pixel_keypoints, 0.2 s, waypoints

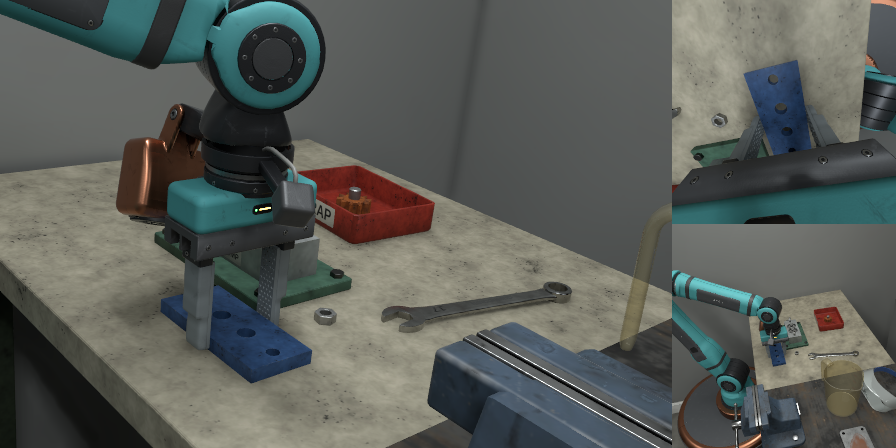R -83 80 687, -11 93 35, -75 15 -65, 58. Camera 339, 11 -93 -35

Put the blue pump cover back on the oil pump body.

R411410494433607490365634499
